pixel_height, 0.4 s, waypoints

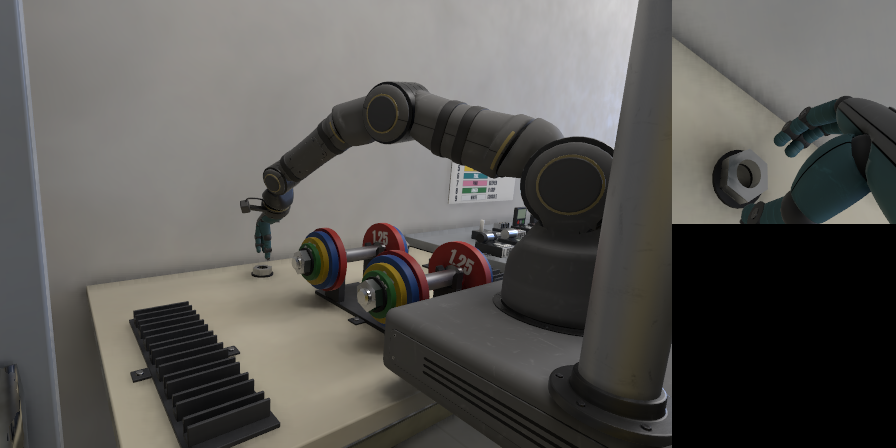R -163 240 917, 0 100 0, -38 0 92, 52, tips 13 7 104, 20 72 105, 6 72 105. Base. Camera 301, 1 18 98, 100 -4 0

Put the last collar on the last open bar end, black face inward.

R261267015500496500499t500500500i500501500m500500500 B500500500
